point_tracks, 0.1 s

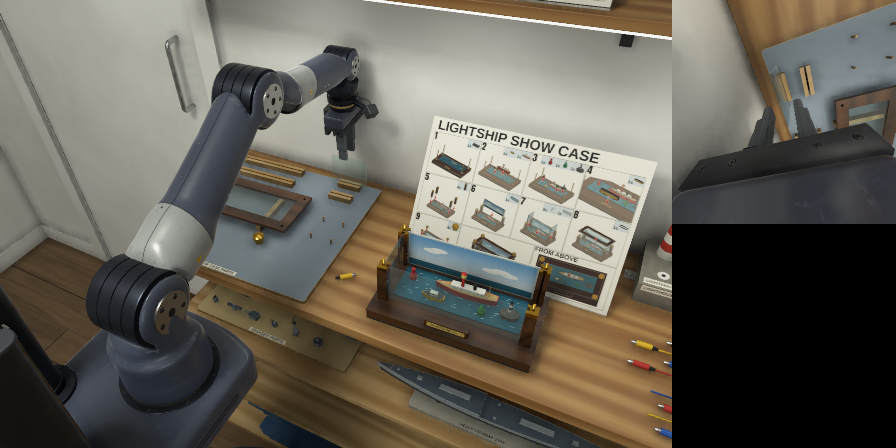R 27 -176 1344, 8 74 67, -45 63 -64, 29. Base. Camera 877, -6 -75 -66
0: (342.8, 105.2, 1.263)
1: (350.8, 143.8, 1.359)
2: (341.8, 155.0, 1.328)
base: (0.000, 0.000, 0.000)

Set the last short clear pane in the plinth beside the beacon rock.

0: (342.9, 106.1, 1.265)
1: (350.9, 144.6, 1.361)
2: (341.9, 155.8, 1.330)
